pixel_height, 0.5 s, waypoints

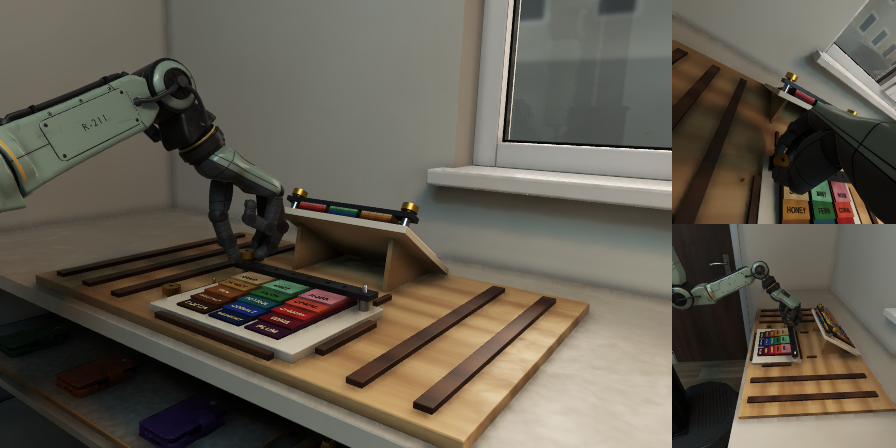R -132 205 815, 0 100 1, 85 -1 53, 17, tips 19 38 148, 31 74 149, 8 74 149, -14 51 68. Camera 277, 0 20 98, 100 -3 0

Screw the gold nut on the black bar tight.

R245249072500583500485t502506499i499497499m500498499r500499501
